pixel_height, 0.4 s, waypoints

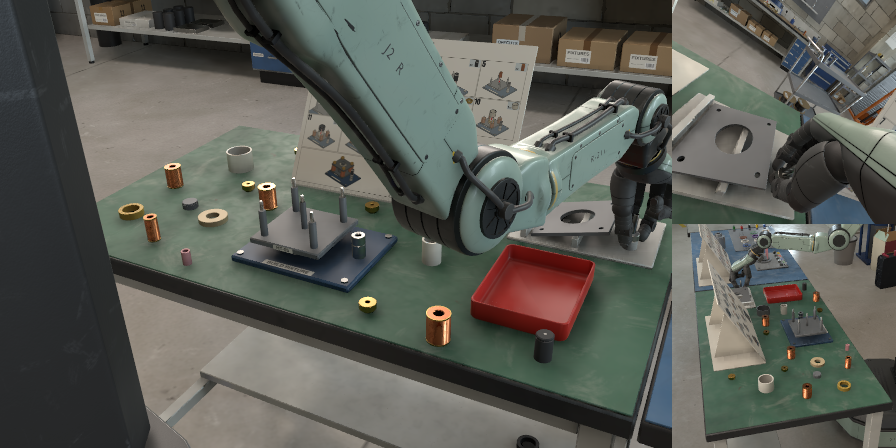R 424 531 919, 0 100 0, 71 0 70, 11, tips 20 42 148, 31 70 150, 8 73 149, -13 48 76. Base. Camera 565, -2 47 88, 100 5 0

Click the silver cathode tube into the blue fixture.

R619213066500499500489t503528489i497484494m499484493r500501495 B500500500
